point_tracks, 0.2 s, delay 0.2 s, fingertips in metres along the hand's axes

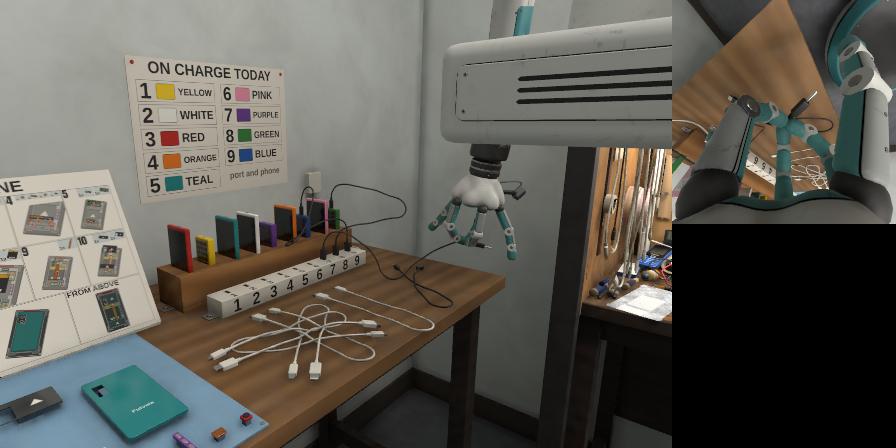R 276 41 953, -14 94 32, -61 18 -77, 0, tips 0 -6 135, 89 -29 145, 5 6 134, -5 7 134, -95 -31 143. Base. Camera 354, -1 -97 -23
0: (478.9, 188.0, 0.914)
1: (466.9, 241.3, 0.961)
2: (463.3, 243.3, 0.945)
3 thumb: (0.000, -0.006, 0.135)
4 index: (0.089, -0.029, 0.145)
5 middle: (0.005, 0.006, 0.134)
6 ring: (-0.005, 0.007, 0.134)
7 little: (-0.095, -0.031, 0.143)
base: (0.000, 0.000, 0.000)

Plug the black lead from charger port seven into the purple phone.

0: (482.5, 191.4, 0.911)
1: (470.1, 244.5, 0.959)
2: (464.2, 245.6, 0.947)
3 thumb: (0.000, 0.004, 0.126)
4 index: (0.088, -0.029, 0.145)
5 middle: (-0.001, -0.002, 0.126)
6 ring: (0.001, -0.002, 0.127)
7 little: (-0.100, -0.032, 0.140)
